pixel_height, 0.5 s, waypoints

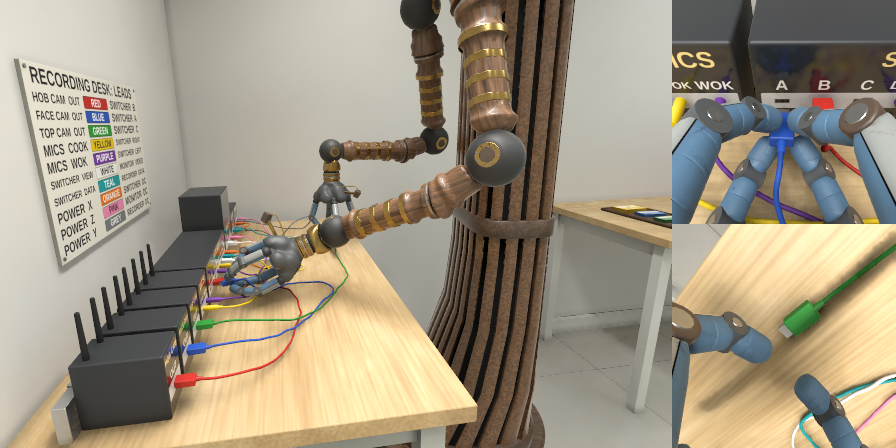R -22 382 1396, 0 100 0, -99 0 -13, 33, tips 0 -26 163, 146 0 158, 0 26 162, -146 0 158. L -266 377 933, -91 38 -14, -37 -65 66, 19, tips 0 18 178, 17 2 178, 0 -21 179, -20 1 178. Base. Camera 436, -1 25 97, 100 3 0

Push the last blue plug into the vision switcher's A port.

R332229055500500500499t500501500i500500500m500501500r501500500 L231279058500500502485t500499499i498498499m500505498r504499498 B500500500
